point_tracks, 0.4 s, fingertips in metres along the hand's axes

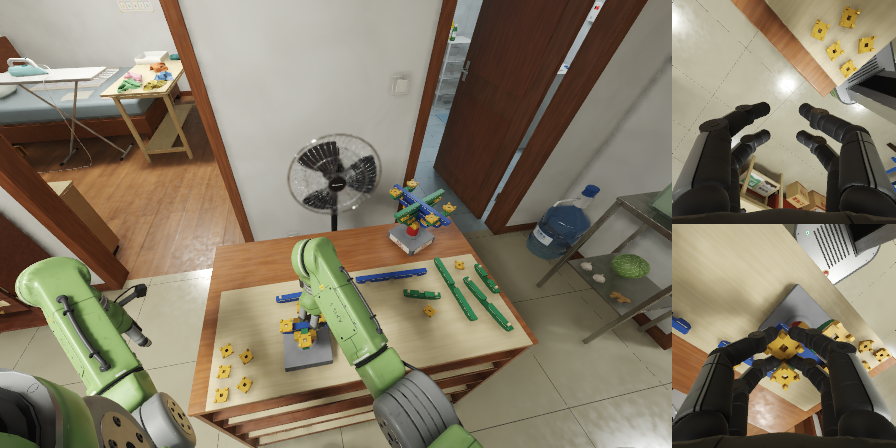R -44 247 722, -1 71 70, -60 56 -57, 10, tips 19 -13 145, 18 13 146, -18 11 146, -18 -11 146. L -473 276 627, 0 71 70, 79 43 -43, 31, tips 18 24 146, 18 -23 146, -18 -24 147, -18 24 146. Base. Head 5 45. Camera 1683, 0 -71 -70
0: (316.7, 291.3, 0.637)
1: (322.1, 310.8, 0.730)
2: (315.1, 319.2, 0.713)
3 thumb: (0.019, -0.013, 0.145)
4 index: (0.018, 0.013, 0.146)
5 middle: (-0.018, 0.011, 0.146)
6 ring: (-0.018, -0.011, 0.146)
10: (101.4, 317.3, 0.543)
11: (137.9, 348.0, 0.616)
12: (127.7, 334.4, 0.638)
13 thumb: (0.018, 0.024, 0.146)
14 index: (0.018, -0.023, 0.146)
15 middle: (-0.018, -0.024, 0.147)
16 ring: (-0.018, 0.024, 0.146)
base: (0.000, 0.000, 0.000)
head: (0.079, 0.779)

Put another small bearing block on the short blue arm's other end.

0: (318.9, 294.2, 0.651)
1: (321.8, 315.2, 0.740)
2: (317.1, 320.6, 0.728)
3 thumb: (0.019, -0.008, 0.143)
4 index: (0.018, 0.003, 0.143)
5 middle: (-0.018, 0.005, 0.144)
6 ring: (-0.018, -0.003, 0.143)
10: (101.5, 317.3, 0.543)
11: (138.0, 348.1, 0.616)
12: (127.7, 334.3, 0.639)
13 thumb: (0.018, 0.024, 0.147)
16 ring: (-0.018, 0.023, 0.146)
